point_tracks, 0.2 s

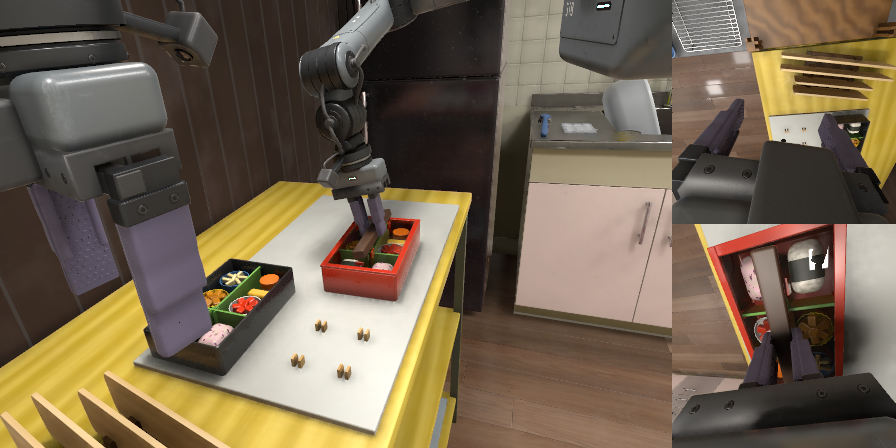R 68 8 787, 29 90 32, -89 12 44, 21. L -120 40 248, 8 91 41, -78 -20 59, 94. Base. Camera 1279, -8 -91 -41
0: (354.4, 166.1, 0.748)
1: (382.3, 226.0, 0.778)
2: (361.8, 228.7, 0.796)
10: (56.8, 74.3, 0.198)
11: (86.6, 265.7, 0.281)
12: (184.8, 324.2, 0.214)
base: (0.000, 0.000, 0.000)

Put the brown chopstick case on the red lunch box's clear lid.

0: (358.5, 165.6, 0.746)
1: (381.2, 227.1, 0.780)
2: (361.8, 228.2, 0.796)
10: (56.3, 74.0, 0.198)
11: (86.2, 265.4, 0.281)
12: (184.3, 323.9, 0.214)
